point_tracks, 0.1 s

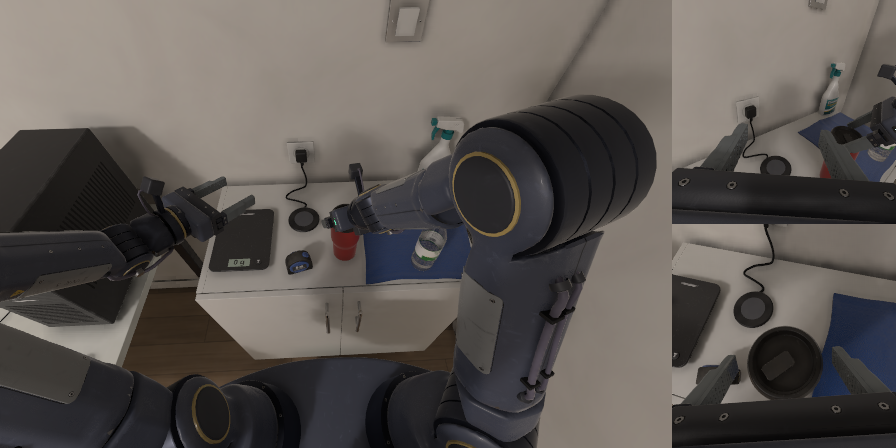R 26 -19 728, -23 3 97, 92 -31 23, 104. L -212 -67 609, 59 -50 64, 80 48 -36, 78. Camera 746, 0 -60 -80
0: (360.4, 212.1, 0.611)
1: (322.3, 223.2, 0.714)
2: (367.8, 208.1, 0.742)
10: (180.3, 219.0, 0.533)
11: (249.7, 201.6, 0.591)
12: (218.2, 180.9, 0.627)

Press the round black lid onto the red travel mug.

0: (362.8, 210.6, 0.589)
1: (323.1, 222.1, 0.691)
2: (369.9, 206.6, 0.719)
10: (179.4, 219.4, 0.532)
11: (249.0, 201.9, 0.590)
12: (217.5, 181.1, 0.626)
